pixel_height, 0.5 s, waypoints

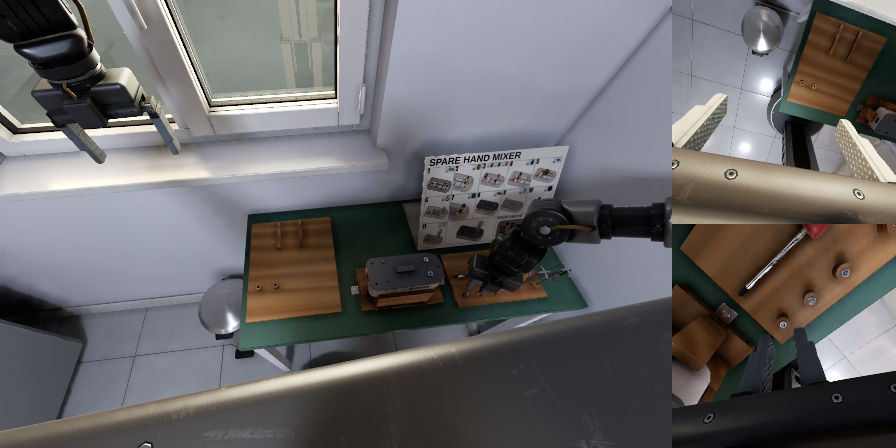R 380 718 270, 0 100 0, 93 0 -38, 22. L -334 320 358, 0 100 0, 98 0 18, 110. Base. Camera 801, 0 84 55, 100 0 0

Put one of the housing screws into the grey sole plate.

R468292038500500500500 L135149481 B500500500
